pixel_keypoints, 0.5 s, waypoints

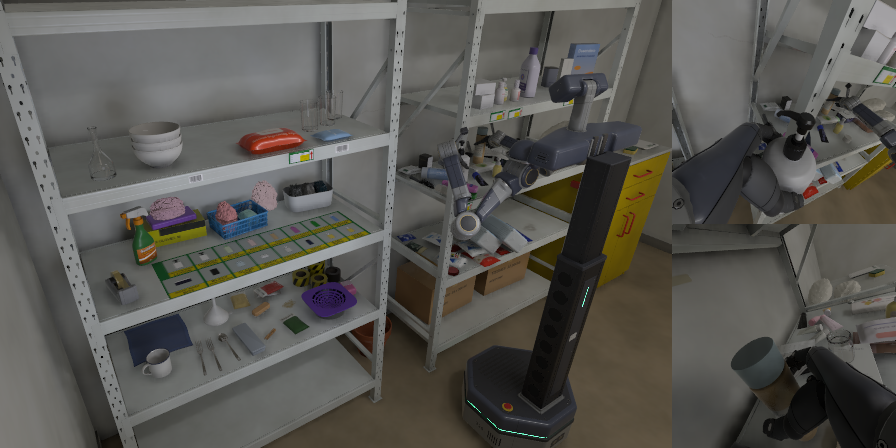R 834 -468 2625, -51 12 86, 81 -28 52, 74, tips 15 3 124, 24 91 126, 6 91 125, -10 40 66, -22 39 60. L 524 -257 1939, 69 41 59, 43 43 -80, 69, tips 15 -5 124, 23 -89 125, 6 -90 125, -10 -43 56, -22 -42 51. Base. Camera 942, 0 -88 -47

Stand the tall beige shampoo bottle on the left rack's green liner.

R660368500639379502647375498t500509500i500494500m500490500r500500500l500500500 L606387500628412503616403497t506450487i498526497m500526495r500500500l500500500 B500500500
